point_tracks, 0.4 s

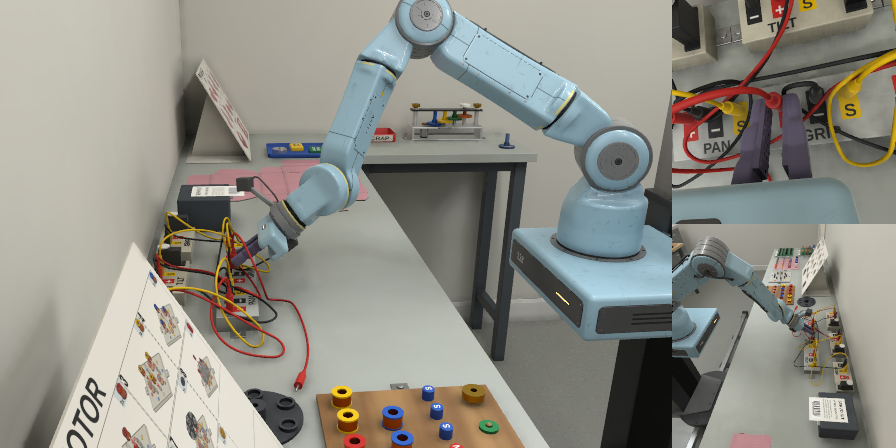R -165 54 1169, -80 60 10, -13 -33 93, 10. Base. Camera 511, 2 -94 -33
0: (293.9, 212.8, 1.157)
1: (238.3, 258.2, 1.155)
2: (238.3, 251.5, 1.183)
base: (0.000, 0.000, 0.000)

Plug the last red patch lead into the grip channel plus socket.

0: (291.5, 219.8, 1.162)
1: (236.1, 263.8, 1.164)
2: (236.1, 259.3, 1.183)
